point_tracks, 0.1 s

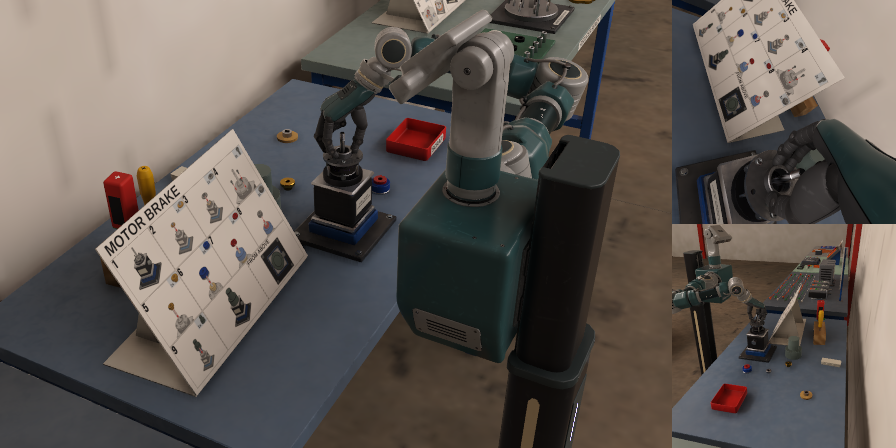R 13 -149 1686, 1 82 58, -96 17 -22, 28, tips 15 24 124, 25 65 125, 6 68 125, -10 43 56, -22 42 51. Base. Camera 1803, -2 -82 -57
0: (341.5, 93.2, 1.616)
1: (353.2, 146.1, 1.691)
2: (330.3, 149.7, 1.680)
3: (0.015, 0.024, 0.124)
4: (0.025, 0.065, 0.125)
5: (0.006, 0.068, 0.125)
6: (-0.010, 0.043, 0.056)
7: (-0.022, 0.042, 0.051)
base: (0.000, 0.000, 0.000)

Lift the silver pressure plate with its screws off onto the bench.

0: (341.3, 88.7, 1.611)
1: (349.5, 142.5, 1.684)
2: (333.6, 144.9, 1.677)
3: (0.017, 0.050, 0.116)
4: (0.022, 0.054, 0.122)
5: (0.005, 0.054, 0.119)
7: (-0.021, 0.041, 0.051)
